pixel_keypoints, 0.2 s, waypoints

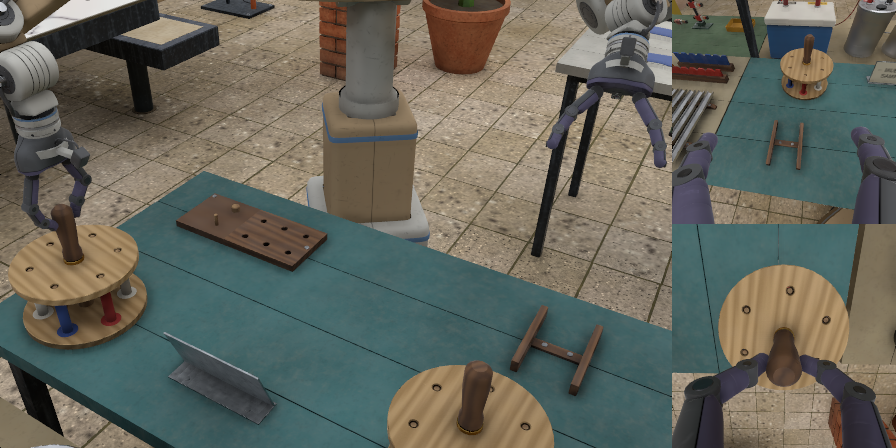R -422 -12 1054, 0 83 56, -54 47 -70, 24, tips 0 -21 145, 0 20 146. L 390 -109 987, -29 92 -25, -93 -21 30, 126, tips 0 74 146, 0 -74 147. Base. Camera 776, 0 -82 -57

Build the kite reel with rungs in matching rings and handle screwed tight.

R210384500243474504211500495t500489500i500511500 L782280500715373501821400500t500501500i500501500 B500500501
